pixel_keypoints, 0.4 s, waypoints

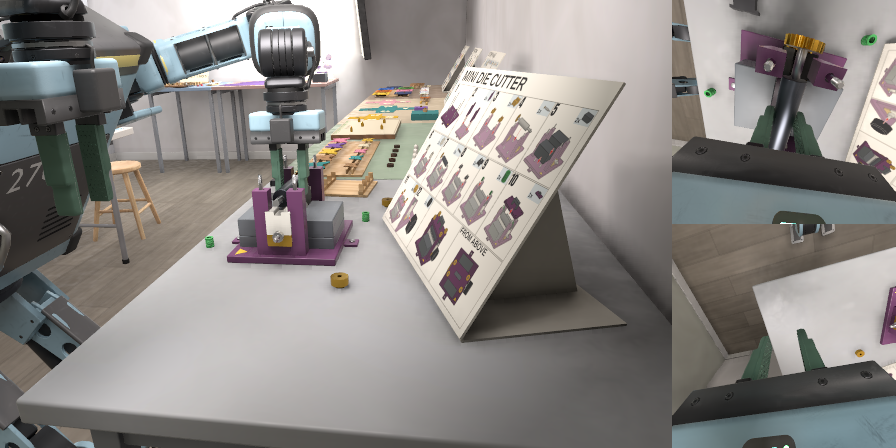R -237 -27 487, 5 95 32, 18 -33 93, 37. L -72 -59 838, 4 96 28, 98 1 -18, 28. Base. Camera 311, -4 -94 -33

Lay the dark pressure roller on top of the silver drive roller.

R222257501 L449341493466452502444452499 B500500500
